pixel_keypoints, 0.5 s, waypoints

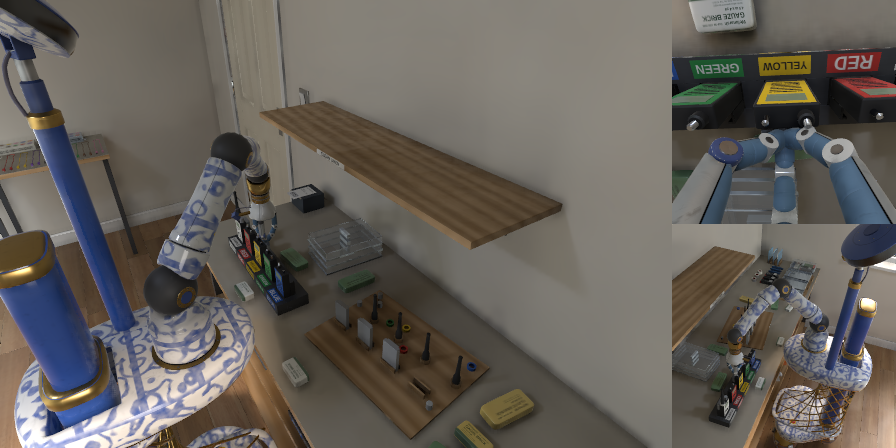R -243 49 1436, 2 86 52, 2 -52 86, 0, tips 0 -5 145, 5 3 145, -4 3 146. Base. Camera 915, -2 -86 -51

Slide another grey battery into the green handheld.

R427460473431513466433502483t500483502i514508501m485508501 B500500500
